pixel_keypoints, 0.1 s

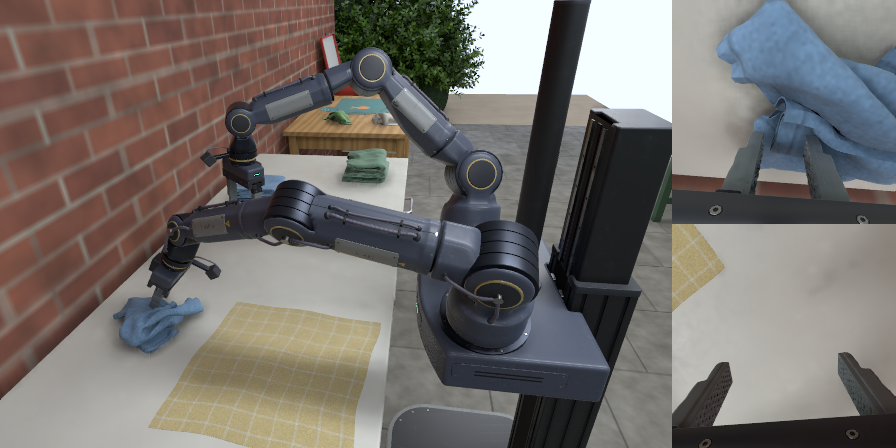R -230 -42 1095, -6 88 47, -71 -37 60, 90. L -417 175 1032, -47 74 48, -17 46 -87, 34. Base. Camera 1457, -3 -89 -46

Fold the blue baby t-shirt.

R406406500 L339557502318620501330600501 B500500500
